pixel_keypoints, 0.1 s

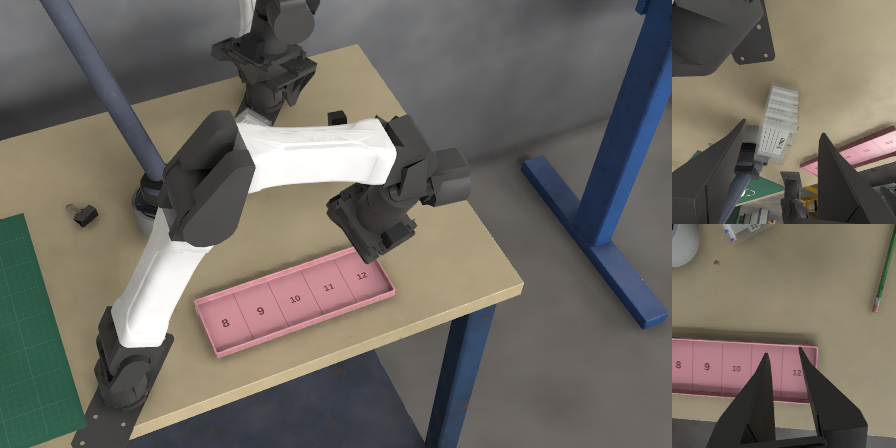R 6 -22 1321, -25 31 92, 79 -47 38, 30. L -97 -212 1444, -23 77 59, 80 49 -33, 75. Camera 1127, 2 -63 -77

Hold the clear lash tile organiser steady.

R523419507486481505512455505 L449193500457316502410274500
